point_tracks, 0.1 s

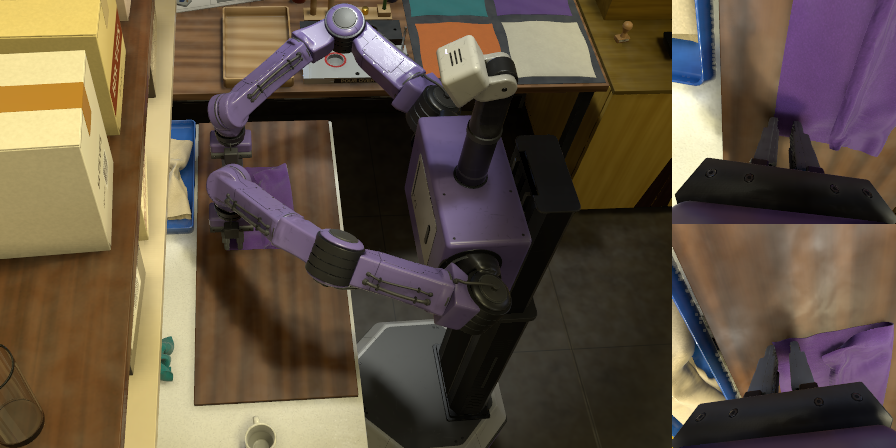R -251 -130 1963, -5 59 81, 99 -4 9, 19. L -234 41 1840, -6 59 81, 99 -3 10, 19. Base. Camera 1540, 6 -59 -81
0: (229.6, 136.6, 1.866)
1: (224.0, 169.9, 1.961)
2: (240.2, 169.4, 1.965)
10: (230.1, 209.6, 1.743)
11: (241.1, 240.7, 1.842)
12: (223.8, 241.3, 1.838)
base: (0.000, 0.000, 0.000)

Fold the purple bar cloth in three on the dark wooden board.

0: (230.9, 137.6, 1.869)
1: (226.0, 170.8, 1.964)
2: (240.6, 170.3, 1.968)
10: (231.0, 210.5, 1.745)
11: (241.1, 241.6, 1.844)
12: (225.5, 242.1, 1.841)
